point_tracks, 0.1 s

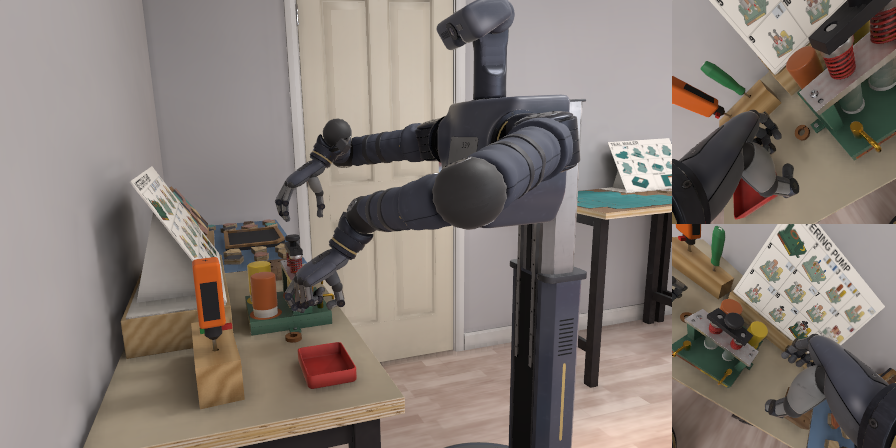R -82 -25 1197, 5 97 22, -95 11 -29, 70, tips 15 4 124, 21 89 126, 4 90 125, -13 90 122, -28 91 109. L -40 178 953, 5 98 20, 98 -8 16, 26, tips 16 -18 106, 16 -75 108, 6 -44 75, -10 -40 65, -21 -39 59. Base. Camera 426, -5 -98 -20
0: (299.3, 165.5, 1.171)
1: (319.4, 211.3, 1.210)
2: (284.7, 215.1, 1.184)
3: (0.015, 0.004, 0.124)
4: (0.021, 0.089, 0.126)
5: (0.004, 0.090, 0.125)
6: (-0.013, 0.090, 0.122)
7: (-0.028, 0.091, 0.109)
10: (312.0, 253.9, 0.929)
11: (326.7, 310.4, 0.956)
12: (303.8, 312.9, 0.949)
13: (0.016, -0.018, 0.106)
14: (0.016, -0.075, 0.108)
15: (0.006, -0.044, 0.075)
16: (-0.010, -0.040, 0.065)
17: (-0.021, -0.039, 0.059)
base: (0.000, 0.000, 0.000)

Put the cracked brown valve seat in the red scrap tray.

0: (299.4, 165.6, 1.171)
1: (319.5, 211.5, 1.210)
2: (284.8, 215.2, 1.184)
3: (0.015, 0.005, 0.124)
4: (0.021, 0.090, 0.125)
7: (-0.028, 0.091, 0.108)
10: (318.6, 266.9, 0.945)
11: (333.2, 321.9, 0.973)
12: (310.7, 324.5, 0.966)
15: (0.007, -0.043, 0.075)
16: (-0.010, -0.040, 0.066)
